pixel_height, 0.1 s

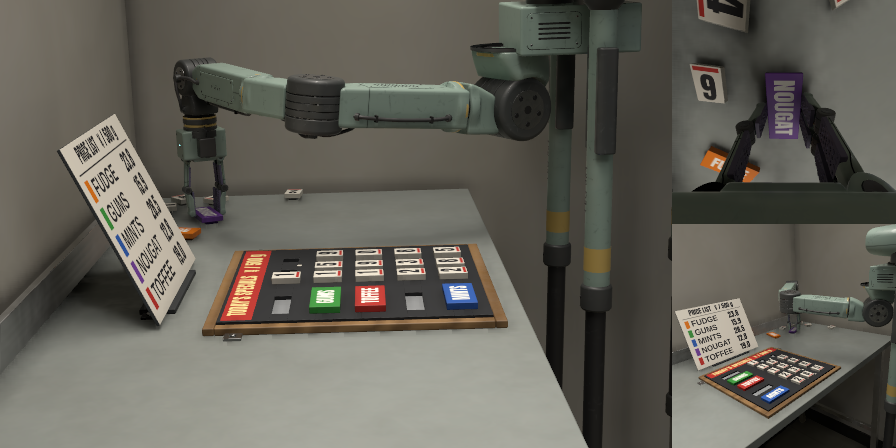R -267 456 2094, 0 100 0, 93 0 37, 41. Base. Camera 485, -1 23 97, 100 4 0

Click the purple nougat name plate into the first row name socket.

R204201036500500500491 B500500500
